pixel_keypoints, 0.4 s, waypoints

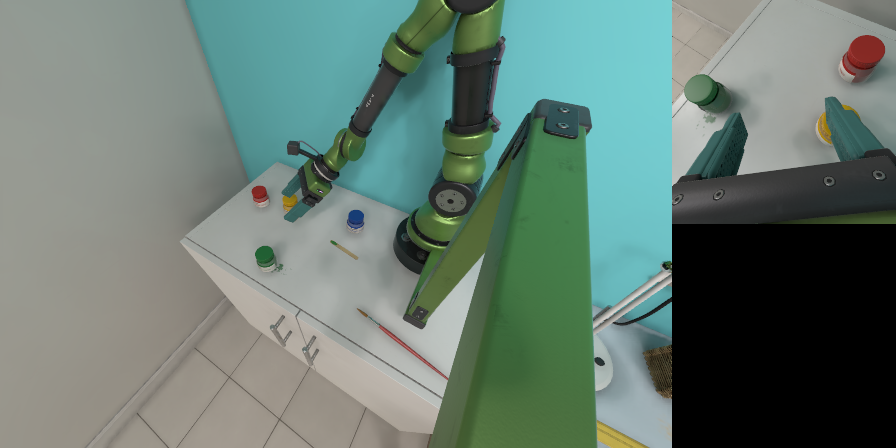R -121 -52 629, -69 56 46, -20 -76 62, 80. Camera 542, 0 -64 -77

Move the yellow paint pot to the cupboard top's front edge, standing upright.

R492412569461468569461432565
